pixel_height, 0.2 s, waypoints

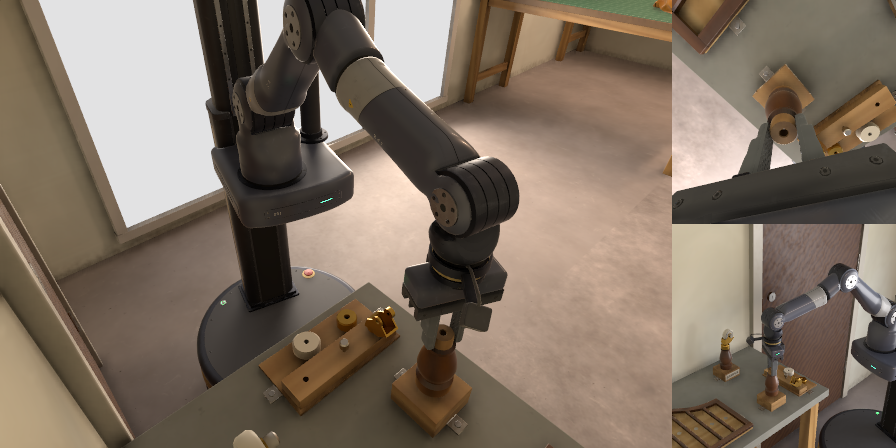R 135 484 373, 0 100 1, -96 0 -28, 29. Base. Camera 644, -1 62 78, 100 1 0

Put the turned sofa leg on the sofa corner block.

R441336156500512501471 B500500500
